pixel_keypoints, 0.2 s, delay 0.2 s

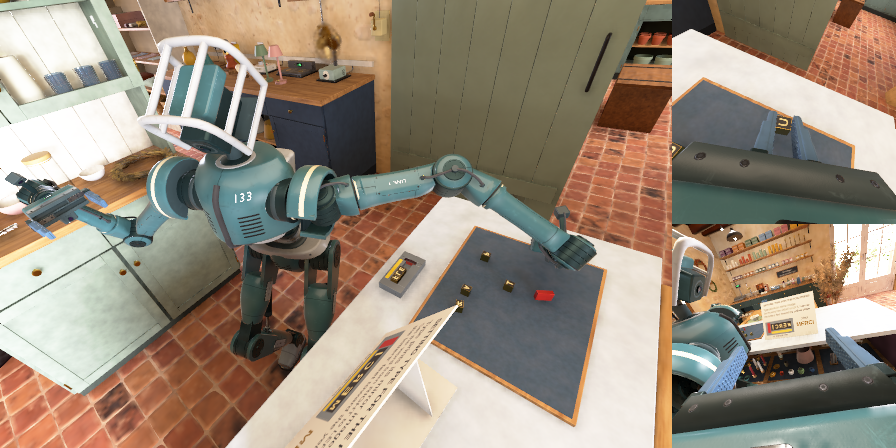R -607 -15 705, 86 31 -41, -51 62 -60, 110. L 586 47 833, 39 -7 92, 91 20 -37, 21. Base. Camera 1516, -11 -76 -64

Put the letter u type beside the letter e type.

R218467500 L718549463732551436718542443 B500500500
